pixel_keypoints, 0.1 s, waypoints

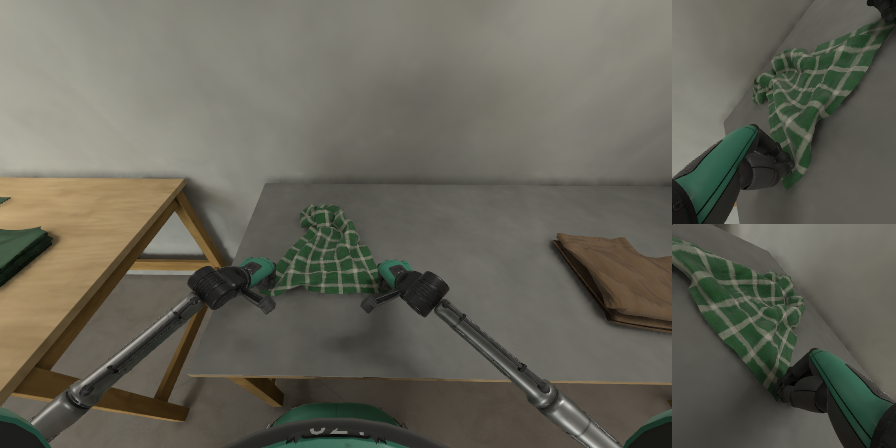R 138 177 617, 8 64 76, -24 -73 64, 0, tips 15 51 123, 23 53 126, 5 46 125, -13 47 122, -28 49 109. L -189 173 621, -7 64 77, -37 70 -62, 0, tips 15 -49 123, 22 -53 126, 6 -48 125, -12 -47 122, -28 -49 110. Base. Head 0 42. Camera 578, 0 -71 -71

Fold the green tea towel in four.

R553563505550600503547590503t505535479i496475488m501490494r500500500 L423560504428599498434586507t505466479i497523488m499510494r500500500l500500500 B481500500 E499500
